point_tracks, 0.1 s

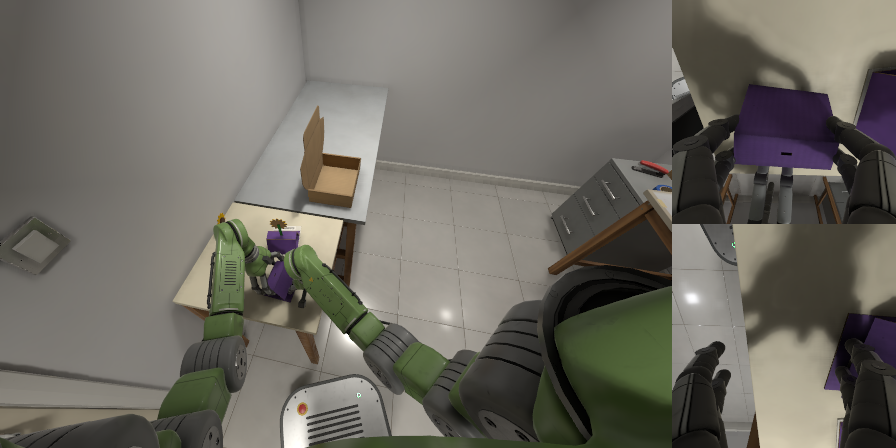R -81 229 870, 3 51 86, -99 -11 10, 126, tips 18 -74 147, 18 76 146, -18 70 148, -18 -74 147. L -216 180 852, 25 59 77, 15 -80 57, 92, tips 19 55 148, 18 -53 147, -18 -52 147, -18 60 146. Base. Camera 850, 0 -60 -80
0: (307.3, 277.4, 0.767)
1: (332.4, 291.5, 0.863)
2: (291.4, 285.7, 0.878)
3: (0.018, -0.074, 0.147)
4: (0.018, 0.076, 0.146)
5: (-0.018, 0.070, 0.148)
6: (-0.018, -0.074, 0.147)
10: (254.5, 258.8, 0.760)
11: (276.5, 261.2, 0.885)
12: (266.9, 291.6, 0.820)
13: (0.019, 0.055, 0.148)
14: (0.018, -0.053, 0.147)
15: (-0.018, -0.052, 0.147)
16: (-0.018, 0.060, 0.146)
base: (0.000, 0.000, 0.000)

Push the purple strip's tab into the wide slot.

0: (306.9, 275.5, 0.778)
1: (331.7, 289.5, 0.872)
2: (292.7, 287.3, 0.884)
4: (0.018, 0.071, 0.148)
5: (-0.018, 0.077, 0.145)
10: (256.2, 259.2, 0.762)
11: (276.8, 263.9, 0.882)
12: (268.2, 290.1, 0.825)
13: (0.018, 0.039, 0.148)
14: (0.020, -0.027, 0.146)
15: (-0.016, -0.028, 0.147)
16: (-0.016, 0.026, 0.146)
